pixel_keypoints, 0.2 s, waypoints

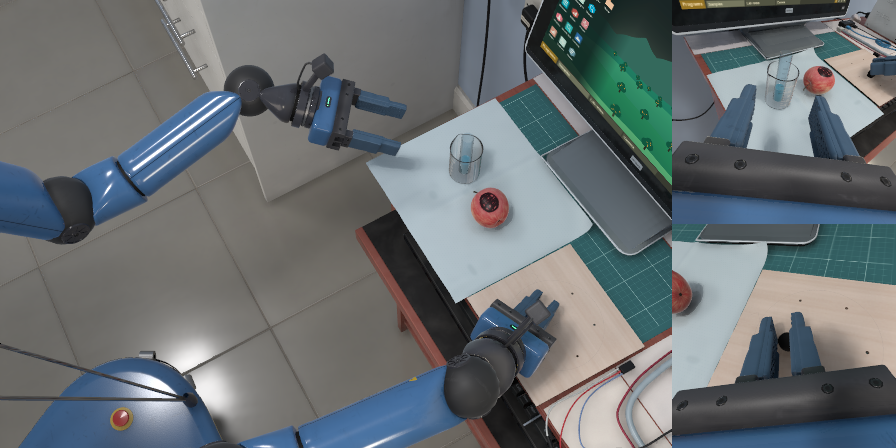R 292 117 1206, 58 -37 73, 77 54 -34, 17. L 87 -144 1276, 96 24 12, -16 89 -42, 55. Camera 1188, -8 -45 -89

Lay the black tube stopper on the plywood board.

R667683505693615505711633507 L479325499552387500559326500
